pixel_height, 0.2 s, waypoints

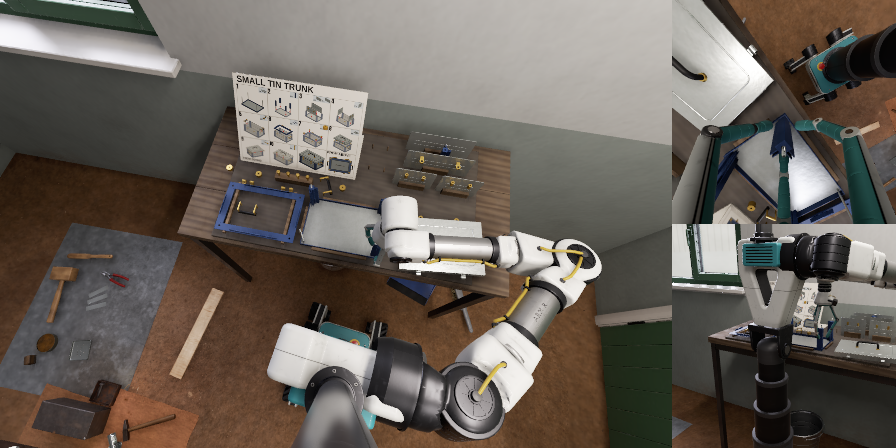R 126 959 288, -4 100 3, -97 -3 -22, 39, tips 0 -26 199, 22 13 200, -22 13 200. Base. Camera 1049, 0 93 36, 100 0 0

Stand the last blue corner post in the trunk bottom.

R381242145500500500501t500500500i500500500m500500500
